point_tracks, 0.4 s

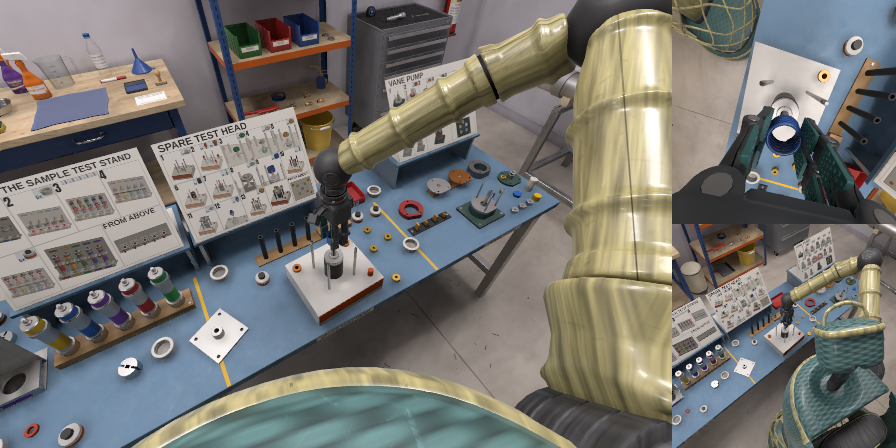R -5 33 847, 0 67 74, -55 -62 56, 37. Head -16 48. Camera 886, 0 -67 -74
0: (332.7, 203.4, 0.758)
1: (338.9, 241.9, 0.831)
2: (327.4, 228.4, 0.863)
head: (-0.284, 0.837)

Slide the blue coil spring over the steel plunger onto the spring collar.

0: (332.5, 204.2, 0.760)
1: (338.0, 241.5, 0.835)
2: (328.0, 229.9, 0.863)
